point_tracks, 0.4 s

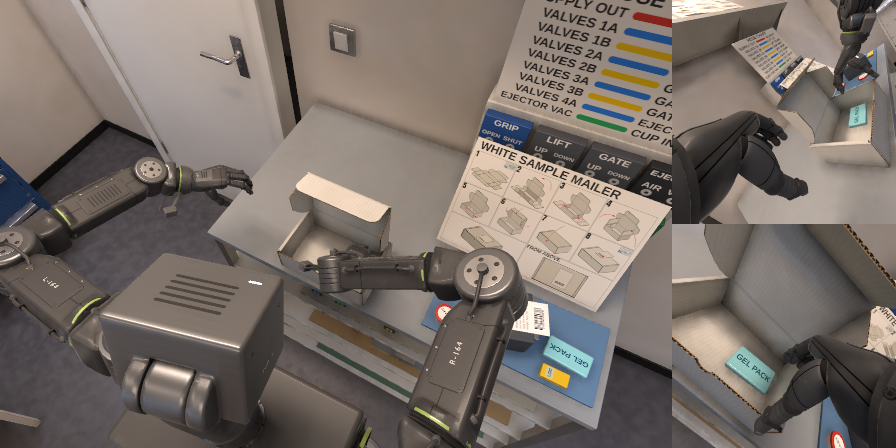R 39 110 1010, 5 53 84, 44 -77 46, 81, tips 13 -9 104, 18 87 105, 3 87 106, -10 87 103, -24 86 87. L -241 -67 1029, 46 39 80, -85 45 27, 58, tips 13 -4 105, 18 -75 105, 3 -75 105, -11 -75 102, -23 -76 91. Base. Camera 1838, -5 -54 -84
0: (350.5, 244.3, 0.909)
1: (342.4, 286.6, 0.987)
2: (360.1, 252.1, 1.033)
3: (0.013, -0.009, 0.104)
4: (0.018, 0.087, 0.105)
5: (0.003, 0.087, 0.106)
6: (-0.010, 0.087, 0.103)
7: (-0.024, 0.086, 0.087)
10: (201.4, 171.6, 0.933)
11: (223.9, 202.9, 1.040)
12: (249.1, 188.0, 1.019)
13: (0.013, -0.004, 0.105)
14: (0.018, -0.075, 0.105)
15: (0.003, -0.075, 0.105)
16: (-0.011, -0.075, 0.102)
17: (-0.023, -0.076, 0.091)
base: (0.000, 0.000, 0.000)

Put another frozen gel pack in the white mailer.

0: (392.1, 270.4, 0.853)
1: (379.9, 313.3, 0.931)
2: (397.4, 275.9, 0.977)
3: (0.013, -0.009, 0.103)
4: (0.018, 0.086, 0.105)
5: (0.003, 0.088, 0.105)
6: (-0.010, 0.088, 0.103)
7: (-0.023, 0.086, 0.087)
10: (201.7, 171.8, 0.933)
11: (224.1, 203.0, 1.040)
12: (249.3, 188.2, 1.019)
13: (0.012, -0.003, 0.105)
17: (-0.023, -0.076, 0.092)
